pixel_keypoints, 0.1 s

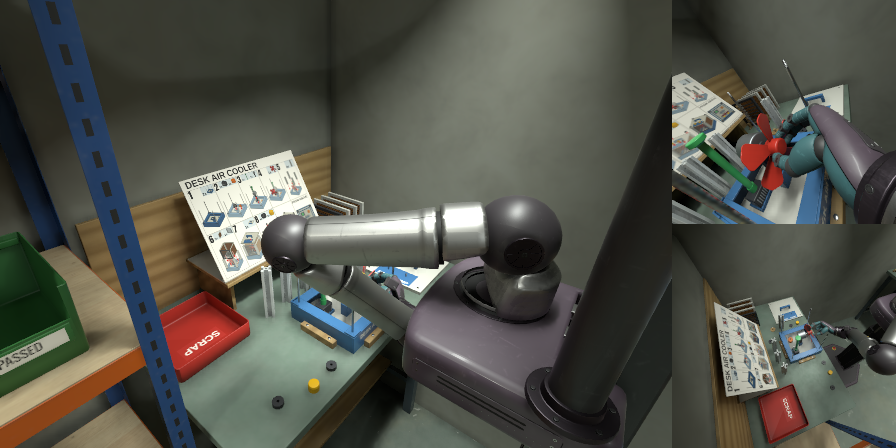R 87 167 980, -70 2 72, 62 -48 62, 20, tips 14 27 124, 24 62 125, 6 62 125, -10 43 56, -22 42 51. Base. Camera 735, 1 -89 -46

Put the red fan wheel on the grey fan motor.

R568597499529595503534587494t504520494i498489497m500492497r500500500l500500500 B500500500
